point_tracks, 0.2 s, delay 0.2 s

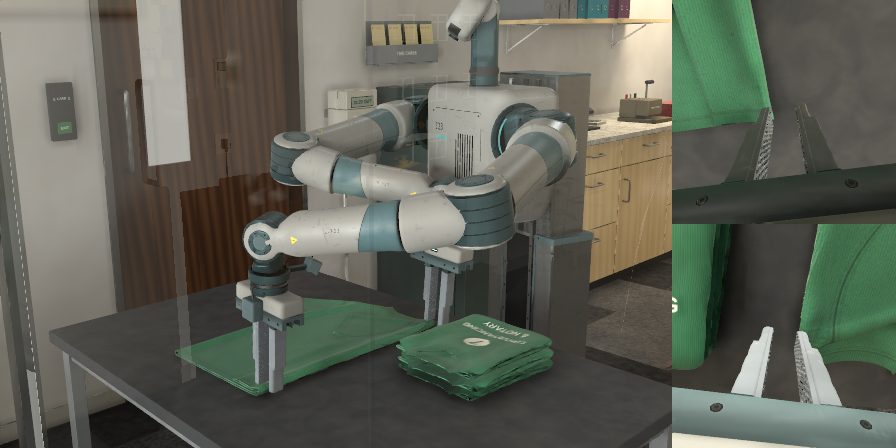R 209 193 1624, -4 96 28, -67 -23 71, 26. L -115 268 1343, -2 96 28, 67 23 -71, 28. Base. Camera 610, -2 -97 -23
0: (439.9, 261.2, 1.590)
1: (444.1, 319.3, 1.607)
2: (427.3, 312.3, 1.640)
10: (268.3, 314.1, 1.310)
11: (276.8, 384.0, 1.326)
12: (259.9, 373.8, 1.360)
base: (0.000, 0.000, 0.000)

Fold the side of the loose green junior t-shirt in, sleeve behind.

0: (433.0, 240.5, 1.587)
1: (441.2, 299.8, 1.597)
2: (421.0, 292.8, 1.637)
10: (265.4, 288.8, 1.308)
11: (277.3, 360.5, 1.316)
12: (257.2, 350.5, 1.357)
